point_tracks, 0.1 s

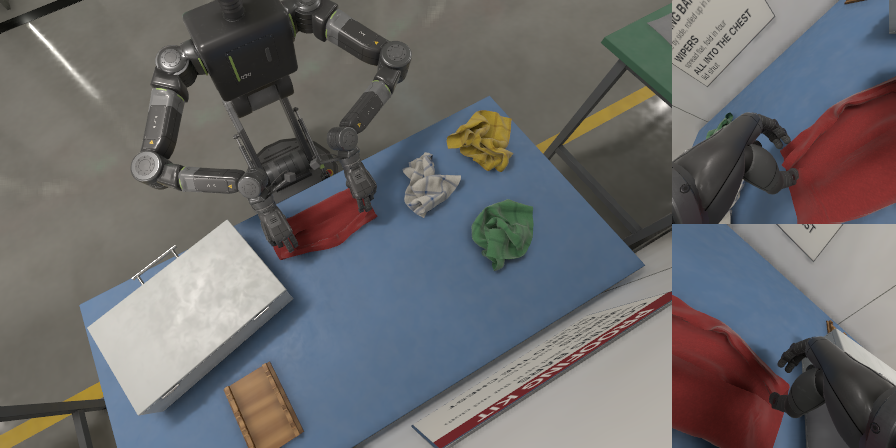R -149 46 1185, 11 44 89, 46 77 -44, 40, tips 15 20 124, 24 75 125, 6 74 125, -10 40 66, -21 39 59. L 73 -72 1217, 11 44 89, -46 -77 44, 39, tips 15 -20 124, 24 -74 125, 6 -74 125, -10 -40 66, -21 -39 59. Base. Camera 2019, -6 -38 -92
0: (278.1, 220.3, 1.079)
1: (283.5, 230.2, 1.199)
2: (291.3, 245.3, 1.172)
3: (0.015, 0.020, 0.124)
4: (0.024, 0.075, 0.125)
5: (0.006, 0.074, 0.125)
6: (-0.010, 0.040, 0.066)
7: (-0.021, 0.039, 0.059)
10: (355.5, 180.3, 1.110)
11: (353.3, 193.8, 1.230)
12: (362.3, 207.6, 1.204)
13: (0.015, -0.020, 0.124)
14: (0.024, -0.074, 0.125)
15: (0.006, -0.074, 0.125)
16: (-0.010, -0.040, 0.066)
17: (-0.021, -0.039, 0.059)
base: (0.000, 0.000, 0.000)

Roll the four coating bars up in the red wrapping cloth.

0: (281.8, 217.8, 1.084)
1: (287.8, 230.3, 1.201)
2: (294.9, 243.8, 1.174)
3: (0.015, 0.024, 0.124)
4: (0.024, 0.072, 0.125)
5: (0.006, 0.071, 0.125)
10: (358.3, 179.4, 1.112)
11: (356.0, 193.4, 1.231)
12: (364.5, 206.4, 1.207)
13: (0.015, -0.023, 0.124)
14: (0.024, -0.072, 0.125)
15: (0.006, -0.072, 0.125)
16: (-0.010, -0.041, 0.066)
17: (-0.021, -0.039, 0.060)
